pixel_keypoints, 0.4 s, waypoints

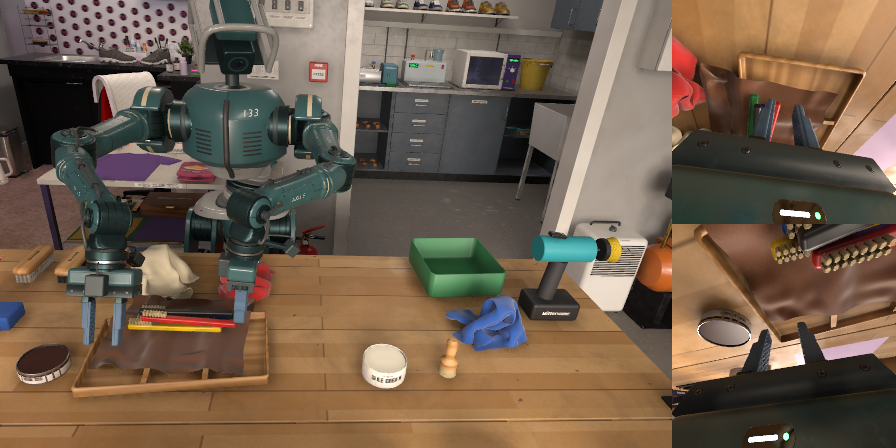R -409 199 807, -4 100 -1, 100 4 5, 38. L -181 165 875, -15 92 36, 7 37 -93, 25. Base. Camera 604, 6 -90 -43

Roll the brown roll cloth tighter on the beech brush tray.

R271565500 L416547476408646466401625468 B500500500
